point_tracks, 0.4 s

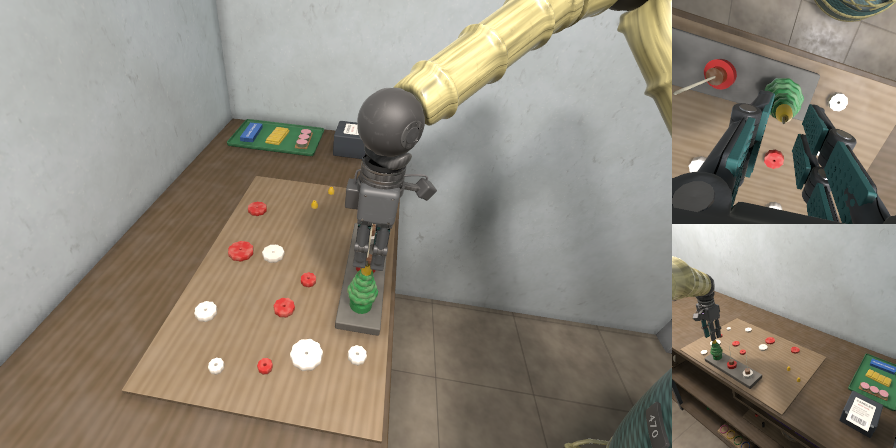R 58 46 626, -6 77 63, -16 62 -77, 30. Camera 607, 5 -77 -64
0: (378.4, 191.8, 0.550)
1: (370.3, 240.4, 0.645)
2: (367.8, 260.2, 0.607)

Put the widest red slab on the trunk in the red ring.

0: (346.2, 176.4, 0.565)
1: (344.5, 219.7, 0.675)
2: (337.2, 252.0, 0.608)
